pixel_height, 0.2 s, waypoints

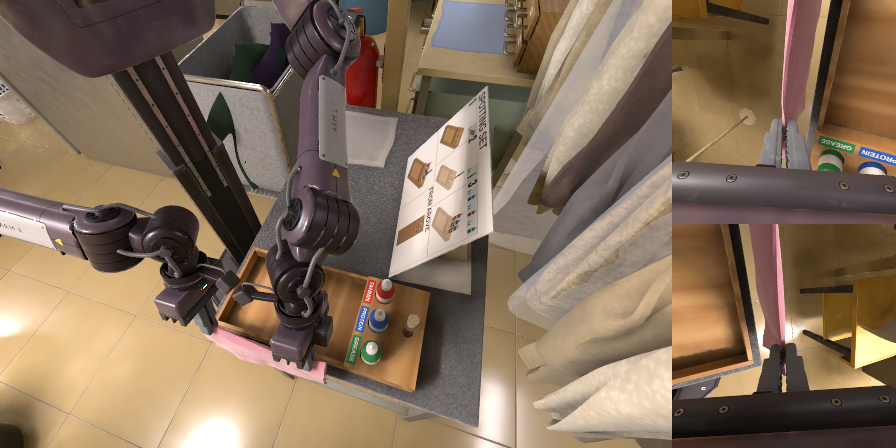R -267 556 161, -3 93 -37, -30 -36 -88, 4. L -81 555 99, -3 93 -36, 30 35 89, 4. Base. Camera 701, -5 83 56, 100 6 0

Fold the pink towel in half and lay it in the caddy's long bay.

R218315129498501504496 L313346129497501504496 B500500500
